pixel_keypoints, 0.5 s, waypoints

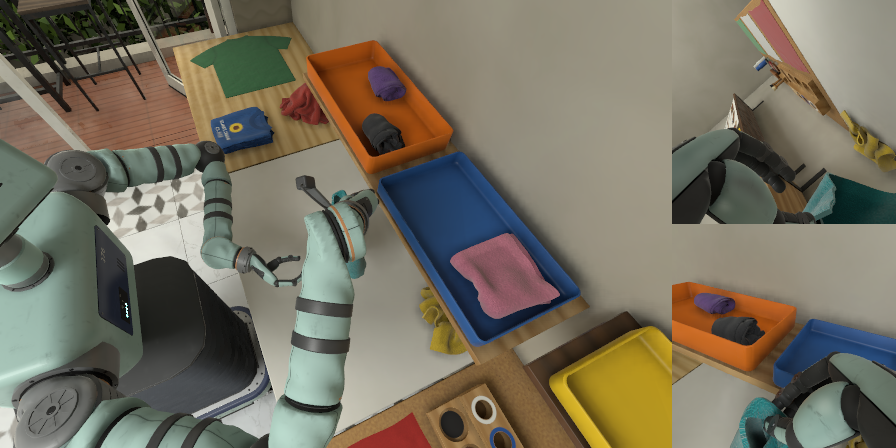R 20 -41 596, -34 -6 94, 88 -36 30, 0, tips 14 36 103, 17 49 105, 4 48 105. L -93 107 787, 92 -26 31, -39 -79 48, 30, tips 13 -18 104, 18 -61 105, 3 -60 105. Base. Camera 1696, 1 -51 -86

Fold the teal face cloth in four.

R537466500506468501512464498t501515493i500487495m500495497 L424567574468540522471571516t500500501i500499500m500500500 B500500500
